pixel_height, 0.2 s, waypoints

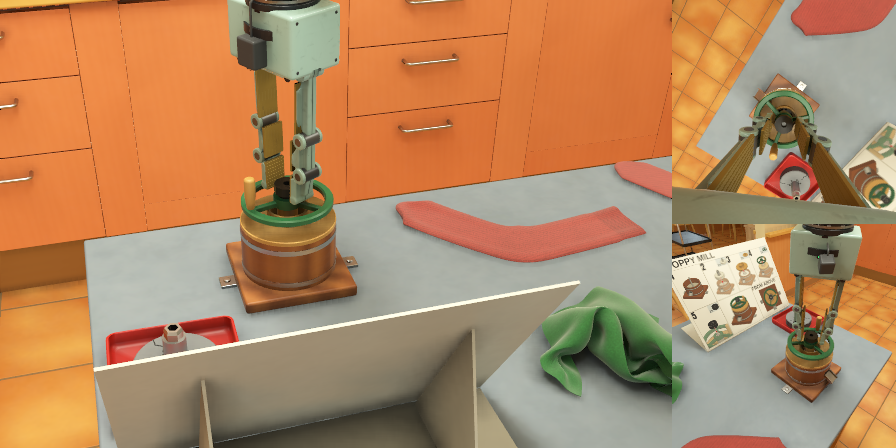R -61 547 985, 0 100 0, 70 0 -71, 45. Camera 706, 0 53 85, 100 -1 0

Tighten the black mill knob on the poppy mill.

R286170167500501500500
